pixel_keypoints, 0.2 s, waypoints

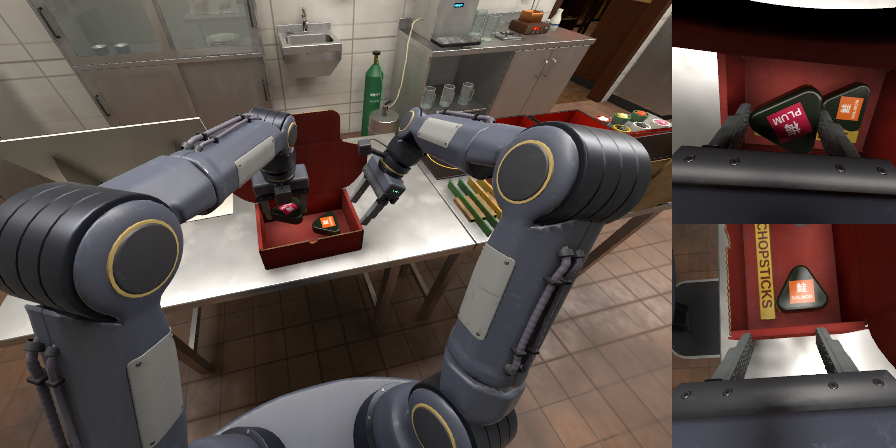R 58 -37 658, -50 67 55, -26 -72 65, 70. L -119 -32 641, -4 56 83, 97 -19 18, 72. Base. Camera 548, 0 -67 -74

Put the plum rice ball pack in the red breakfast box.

R551422506529499502516459509 L445446551467489541434499545 B500500500
